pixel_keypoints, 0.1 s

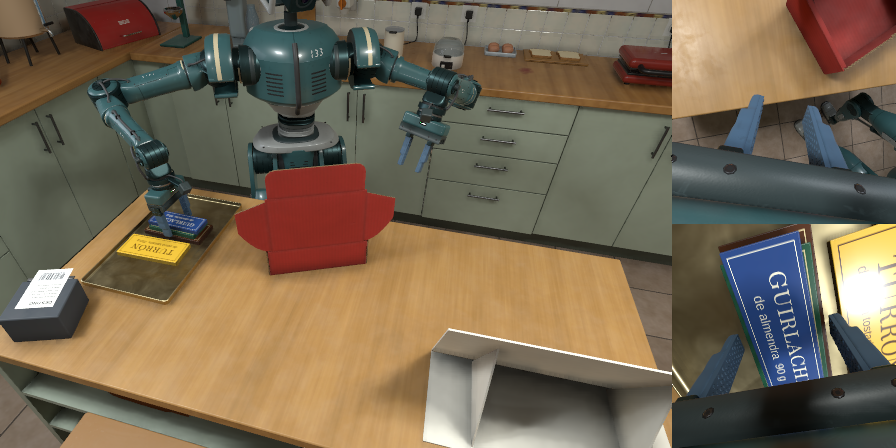R -436 -6 1189, 7 79 61, -30 60 -74, 85. L 191 -154 1106, -30 88 37, -81 -44 39, 40. Base. Camera 778, 0 -78 -63

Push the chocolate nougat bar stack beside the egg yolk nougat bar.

R328443503 L590342500 B500500500
